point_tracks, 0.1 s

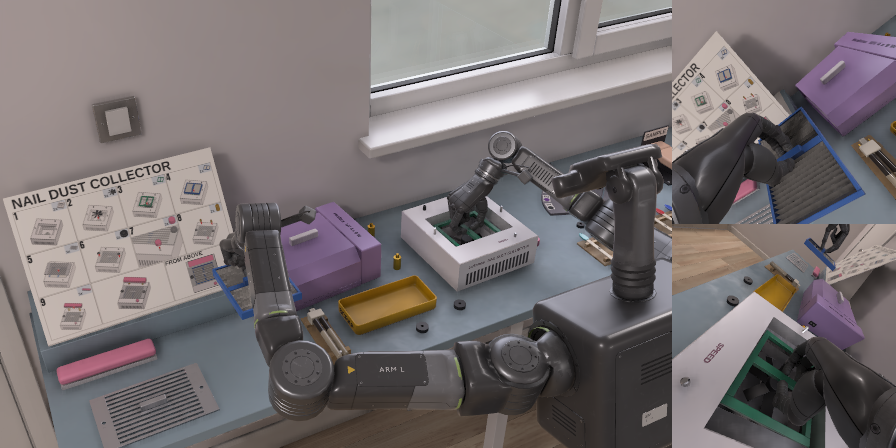R 311 22 1793, 3 85 52, -89 26 -37, 2, tips 18 34 106, 19 57 108, 6 45 64, -10 42 57, -22 41 52. L -163 101 1490, 2 82 57, 43 51 -74, 6, tips 15 -36 124, 24 -58 125, 6 -57 125, -10 -40 59, -20 -38 54. Base. Camera 1099, -2 -82 -57
0: (468.7, 188.3, 1.730)
1: (469.3, 231.1, 1.797)
2: (461.7, 233.5, 1.789)
3: (0.018, 0.034, 0.106)
4: (0.019, 0.057, 0.108)
5: (0.006, 0.045, 0.064)
6: (-0.010, 0.042, 0.057)
7: (-0.022, 0.041, 0.052)
10: (247.8, 224.2, 1.421)
11: (255.3, 277.6, 1.480)
12: (250.6, 270.2, 1.499)
13: (0.015, -0.036, 0.124)
14: (0.024, -0.058, 0.125)
15: (0.006, -0.057, 0.125)
16: (-0.010, -0.040, 0.059)
17: (-0.020, -0.038, 0.054)
base: (0.000, 0.000, 0.000)

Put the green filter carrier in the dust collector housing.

0: (468.6, 190.2, 1.733)
1: (468.1, 232.8, 1.800)
2: (461.1, 234.9, 1.793)
3: (0.018, 0.038, 0.104)
4: (0.019, 0.054, 0.106)
6: (-0.011, 0.042, 0.058)
7: (-0.021, 0.041, 0.052)
10: (247.9, 224.2, 1.421)
11: (254.7, 276.7, 1.482)
12: (251.1, 271.1, 1.497)
13: (0.018, -0.064, 0.111)
14: (0.021, -0.045, 0.120)
15: (0.005, -0.044, 0.118)
17: (-0.020, -0.038, 0.055)
